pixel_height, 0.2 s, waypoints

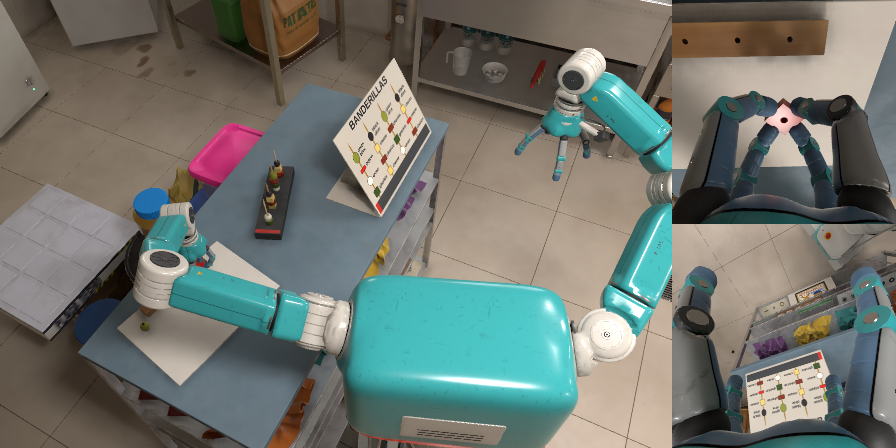R 436 878 884, 0 100 0, -99 0 12, 126, tips 0 -73 123, 72 0 123, 0 72 123, -72 0 123. L -433 1226 848, 1 100 1, -8 -1 100, 19, tips 0 17 122, 17 0 121, 0 -16 121, -16 0 122. Base. Camera 1313, -4 78 62, 100 5 0

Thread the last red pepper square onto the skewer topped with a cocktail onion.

R551151435 L210249110500506500485t500491495i489500495m500512493r512500494 B500500500
